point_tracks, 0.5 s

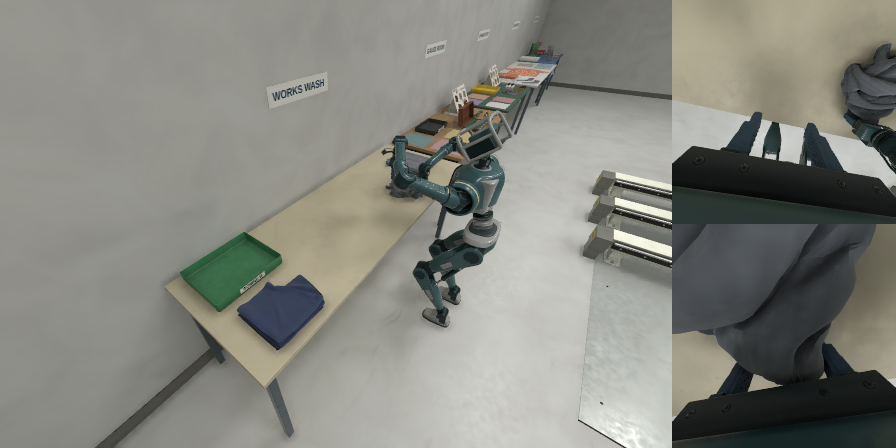R 593 -209 1996, 2 78 62, 62 -50 60, 75. L 355 -290 1665, 2 78 62, 61 -50 61, 60. Base. Camera 1110, -2 -78 -62
0: (421.0, 178.9, 1.921)
1: (415.1, 196.6, 1.967)
2: (421.1, 190.8, 2.025)
10: (397.0, 155.4, 1.590)
11: (397.9, 171.6, 1.690)
12: (391.4, 176.9, 1.640)
base: (0.000, 0.000, 0.000)

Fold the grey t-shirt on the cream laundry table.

0: (421.0, 178.9, 1.921)
1: (415.7, 196.1, 1.972)
2: (420.6, 191.3, 2.019)
